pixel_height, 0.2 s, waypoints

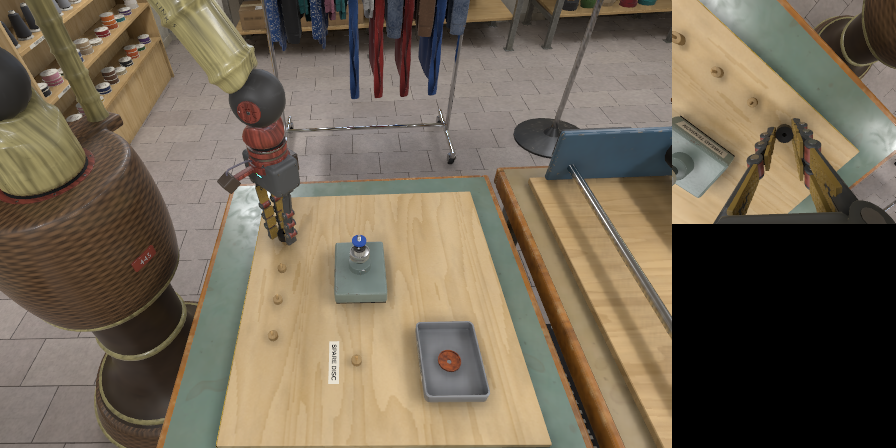R -134 577 563, 0 100 -1, -69 0 72, 25. Camera 623, -4 71 71, 100 6 0

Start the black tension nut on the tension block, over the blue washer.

R282224062500500500490
